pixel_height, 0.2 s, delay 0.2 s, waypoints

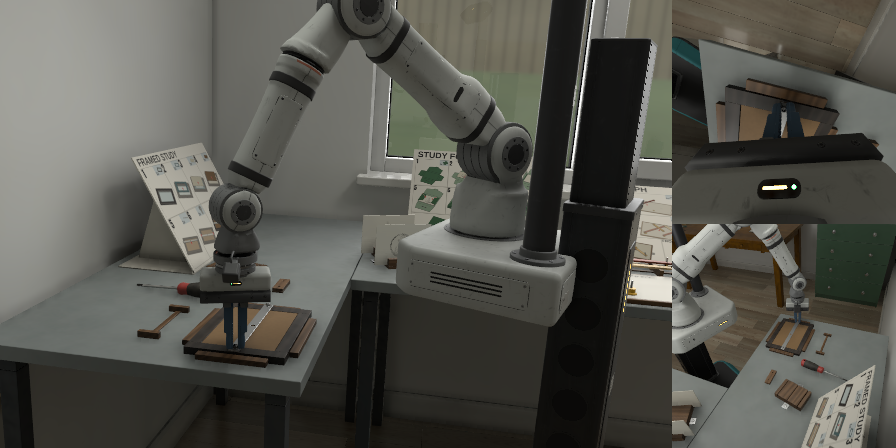R -146 419 948, 1 100 0, -98 1 -17, 8. Base. Camera 450, 1 22 98, 100 -5 0

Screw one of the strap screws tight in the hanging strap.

R235340029501561501492 B499500500
